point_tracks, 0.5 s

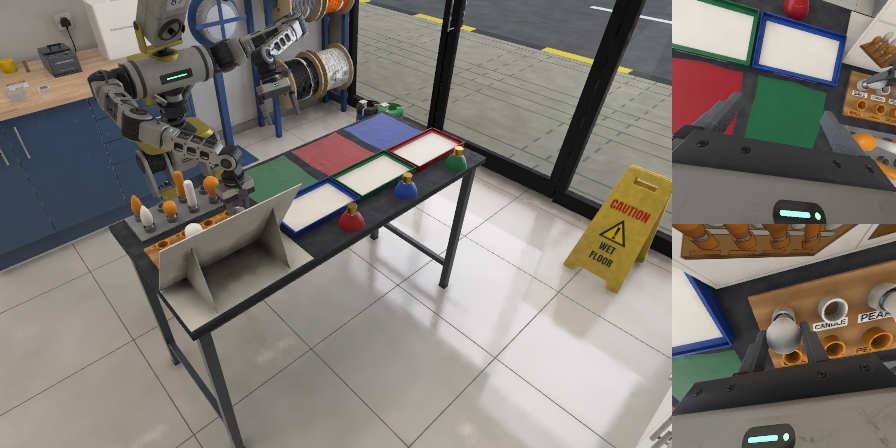R -314 -35 1431, -1 77 64, -75 42 -51, 44. L -185 -379 1552, 31 91 28, -75 42 -51, 110. Base. Camera 967, 0 -77 -64
0: (233.1, 181.7, 1.354)
1: (246.7, 208.2, 1.448)
2: (229.9, 216.3, 1.415)
10: (270.5, 81.7, 1.519)
11: (267.3, 121.1, 1.519)
12: (297.2, 110.3, 1.586)
base: (0.000, 0.000, 0.000)

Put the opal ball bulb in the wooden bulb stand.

0: (233.8, 185.0, 1.362)
1: (246.6, 211.5, 1.454)
2: (231.2, 218.9, 1.424)
10: (270.6, 81.7, 1.519)
11: (267.3, 121.1, 1.519)
12: (297.2, 110.3, 1.586)
